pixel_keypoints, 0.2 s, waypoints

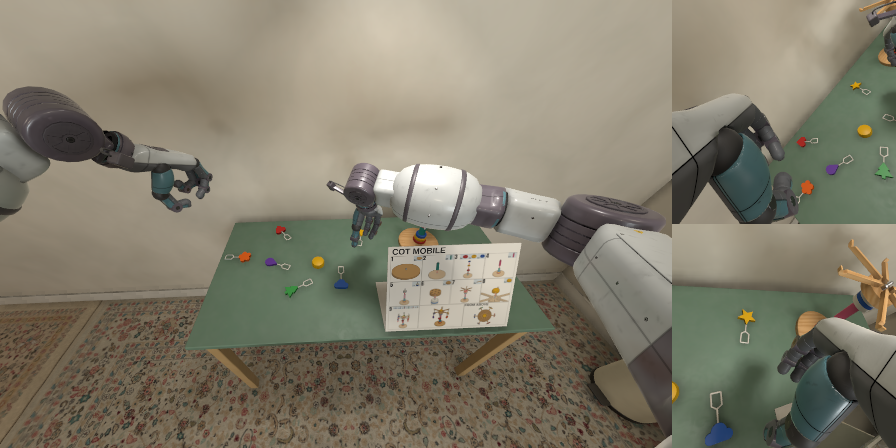R 90 45 772, -15 85 50, 62 -31 72, 65, tips 21 15 153, 34 101 155, 9 100 155. L -354 -55 558, -1 72 69, -35 64 -68, 8, tips 24 -38 133, 26 -78 135, 9 -54 92. Base. Head -2 43. Camera 789, 0 -73 -69

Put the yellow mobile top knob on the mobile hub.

R516485537506534549516520536t500500500i500500500m500500500 L334399501355470505361462496t500500500i500500500m500500500
